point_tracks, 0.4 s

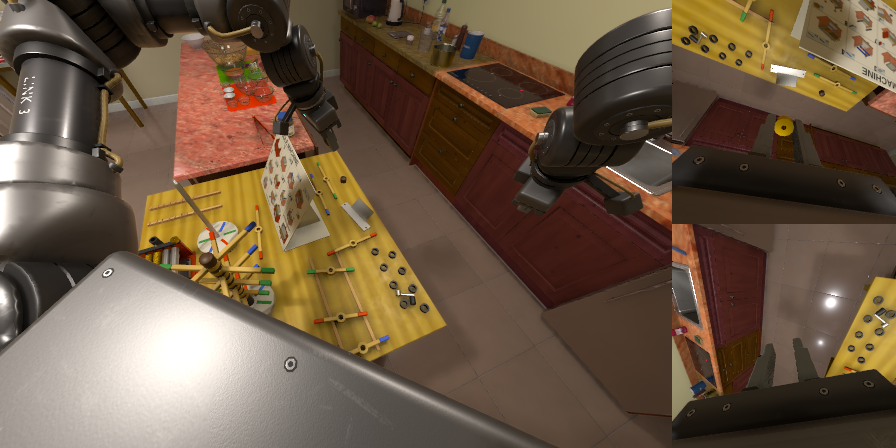R 393 -47 452, 42 28 86, -60 80 3, 26. L -13 -203 555, 30 34 89, -54 -71 45, 24. Base. Head 22 54. Camera 758, 0 -59 -81
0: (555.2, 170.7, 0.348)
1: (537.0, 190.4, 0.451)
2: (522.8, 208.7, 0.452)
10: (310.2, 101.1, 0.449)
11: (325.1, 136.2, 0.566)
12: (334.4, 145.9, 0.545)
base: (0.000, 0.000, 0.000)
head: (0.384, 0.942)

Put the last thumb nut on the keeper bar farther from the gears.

0: (554.6, 170.6, 0.349)
1: (536.6, 190.3, 0.451)
2: (522.4, 208.6, 0.453)
10: (310.5, 101.4, 0.448)
11: (327.8, 139.0, 0.560)
12: (332.1, 143.5, 0.551)
base: (0.000, 0.000, 0.042)
head: (0.383, 0.942)
